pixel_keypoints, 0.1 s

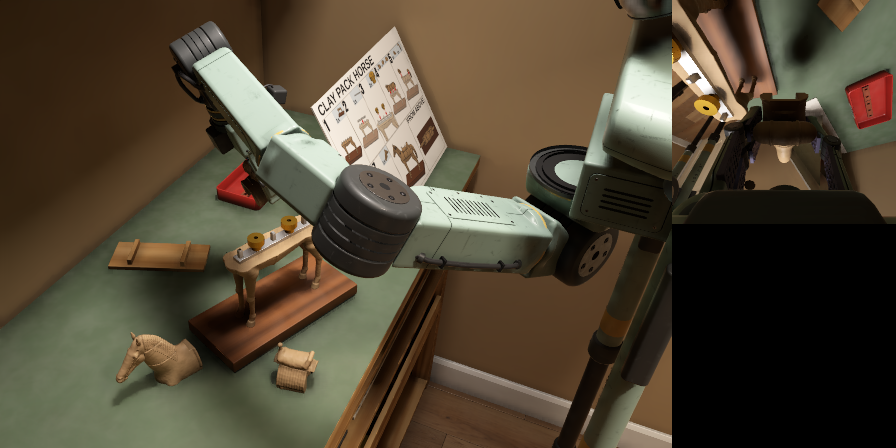R -110 -73 1081, 28 63 72, -54 -52 66, 55. Base. Camera 792, 2 -80 -60

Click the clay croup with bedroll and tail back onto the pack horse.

R429335463460443466437415461 B500500500
